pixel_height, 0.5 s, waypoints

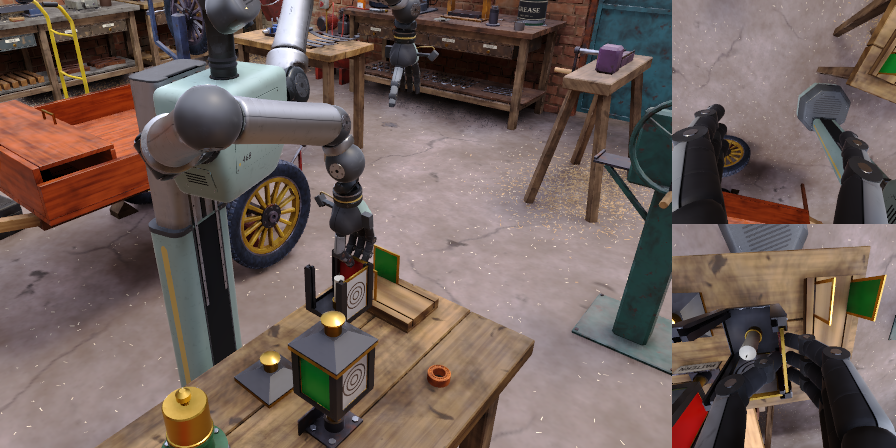R 31 664 1017, 7 99 9, 65 -11 75, 0, tips 0 -9 145, 23 7 147, 0 8 146, -23 7 147. L 184 474 1581, 0 100 0, -43 0 -90, 126, tips 0 76 145, 23 -74 147, 0 -74 147, -23 -74 147. Base. Camera 870, 0 50 87, 100 1 0

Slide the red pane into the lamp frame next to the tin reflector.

R352258202500500500506t500496500i500505500m500504500r500505500 L401093396500500500500 B500500500
